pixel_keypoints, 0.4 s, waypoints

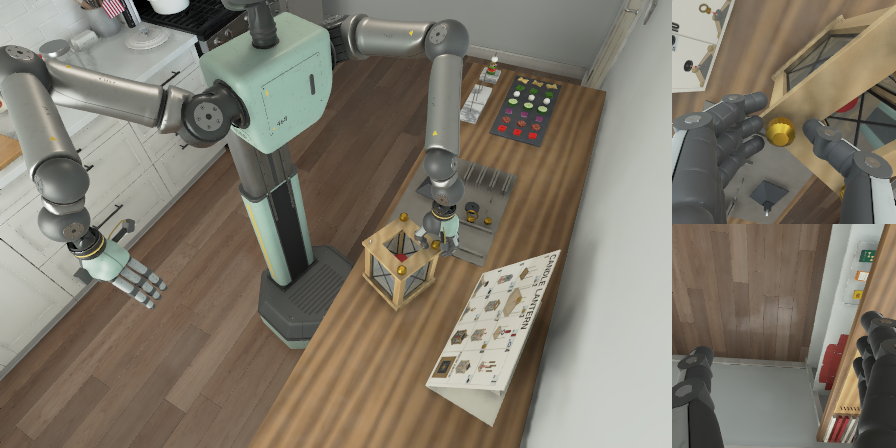R -459 135 893, 6 61 79, 94 23 -25, 126, tips 0 -75 145, 23 74 147, 0 74 147, -23 74 147. L 282 60 1149, 7 61 79, -99 -7 14, 35, tips 0 26 145, 23 -23 147, 0 -26 147, -23 -25 147. Base. Camera 1188, -6 -60 -80

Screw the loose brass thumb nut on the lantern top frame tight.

R264546500m500500500r500500500 L605492499593536491606525508t500497500i500503500m500505500r500503500 B500499500
